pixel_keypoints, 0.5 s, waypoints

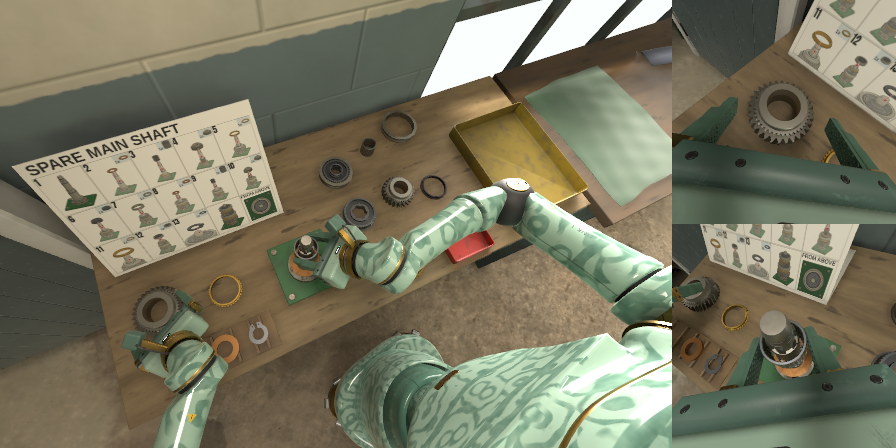R -60 52 655, -72 -7 69, 42 -83 36, 51. L -361 196 646, -68 -20 71, 58 -74 35, 110. Base. Camera 783, 10 -36 -93

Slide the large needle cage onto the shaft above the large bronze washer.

R512549514463556516476519509 L344681500 B500500500
